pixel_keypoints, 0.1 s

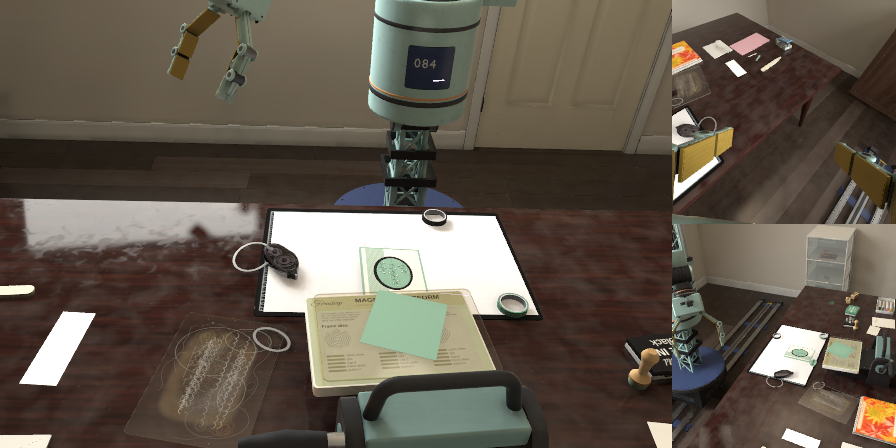R -269 -264 1160, -42 90 12, -65 -39 65, 176. Base. Camera 644, 4 -82 -57

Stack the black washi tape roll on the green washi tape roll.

R386210500389316498338278502 B500540500
